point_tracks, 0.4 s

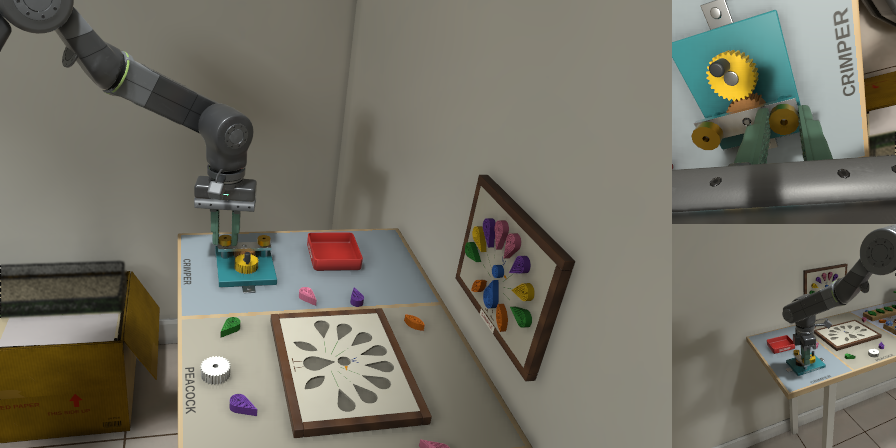R -216 27 1209, -10 87 48, -99 -7 -8, 25. Camera 680, 10 -87 -48
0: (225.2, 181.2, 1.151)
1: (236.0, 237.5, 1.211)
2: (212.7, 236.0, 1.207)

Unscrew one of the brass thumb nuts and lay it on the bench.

0: (225.3, 179.4, 1.150)
1: (230.2, 232.0, 1.220)
2: (218.5, 238.2, 1.195)
